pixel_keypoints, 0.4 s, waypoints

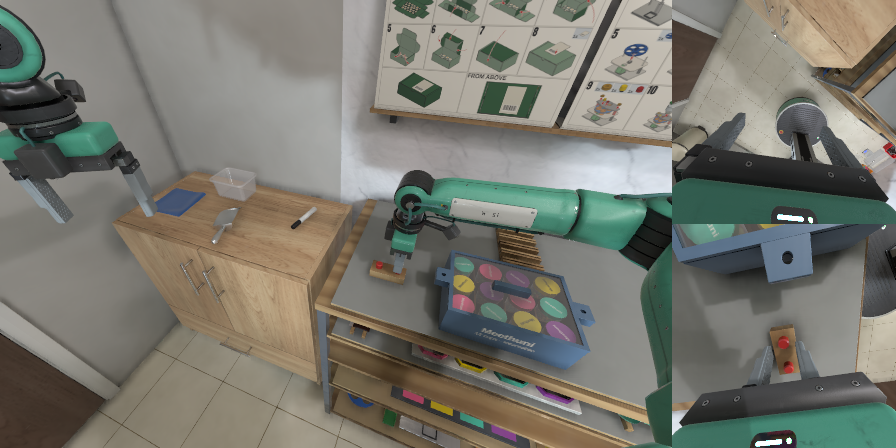R 159 96 667, 0 77 64, -35 60 -72, 34. L -342 -21 395, 0 77 64, 99 -9 10, 110. Base. Camera 569, 0 -77 -64

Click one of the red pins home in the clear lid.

R569511521563552518559575519 L216358500317472500223483500 B500500500
